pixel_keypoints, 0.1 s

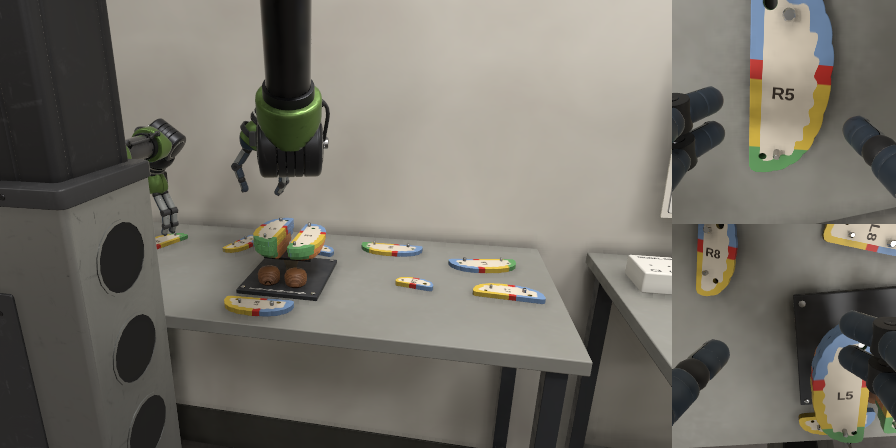R -172 -87 1140, 0 95 32, 98 6 -19, 67, tips 0 -43 145, 12 41 147, -12 41 147. L -456 3 1249, 0 95 32, -81 -18 55, 72, tips 0 45 145, 12 -44 146, -12 -44 147. Base. Camera 452, 0 -95 -32

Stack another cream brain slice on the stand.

R433368502417443507453447497t500498501i500502500m500502500 L314434500308497501332507497t500501500i500500500m500500500 B500500500
